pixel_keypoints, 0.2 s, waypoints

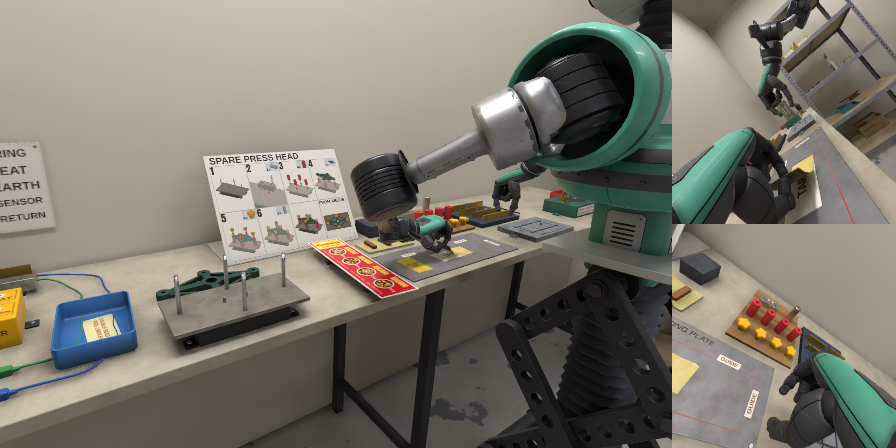R 504 -45 1182, -2 95 31, -41 -29 87, 19, tips 15 22 125, 15 68 126, 6 43 75, -10 40 66, -22 39 60. L 306 61 1109, 51 62 59, -65 73 -21, 0, tips 18 -38 107, 19 -50 108, 7 -45 62, -10 -43 56, -22 -42 51. Base. Camera 424, 3 -95 -31

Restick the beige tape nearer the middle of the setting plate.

R672417500669478505663475495t500511500i500492500m500500500r500500500l500500500 L590493499604537499608530499t502482488i504515487m500500500r500500501l500500500 B500500500
